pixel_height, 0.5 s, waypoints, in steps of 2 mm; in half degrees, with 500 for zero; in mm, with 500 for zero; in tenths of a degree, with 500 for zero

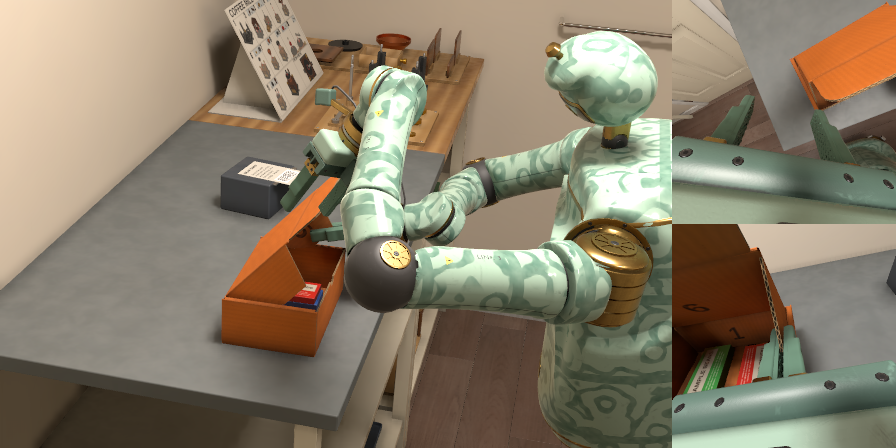R 13 814 1703, -95 26 17, 17 -3 99, 2. L -5 645 1447, -52 85 13, 71 34 61, 66. Base. Camera 1781, 2 42 91, 100 -5 0

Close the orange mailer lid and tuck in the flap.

R317233483501500499498 L303159580464554502500 B500500500
